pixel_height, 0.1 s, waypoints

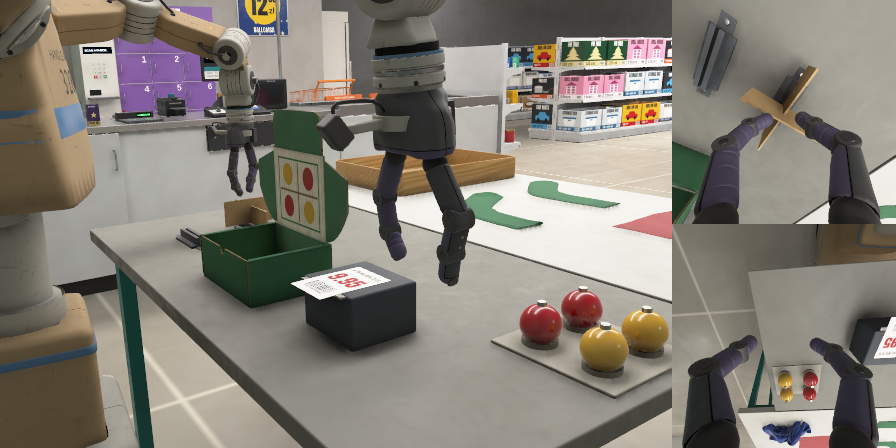R 72 165 533, 8 100 4, -45 -1 89, 62, tips 0 -40 146, 0 39 146. L -214 256 1376, 0 100 -1, 37 1 93, 25, tips 0 21 146, 0 -21 147. Base. Camera 358, -1 24 97, 100 3 0

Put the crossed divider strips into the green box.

R420254193500500500500t500500500i500500500 L244186102501535500501t500500500i500501500 B500501500
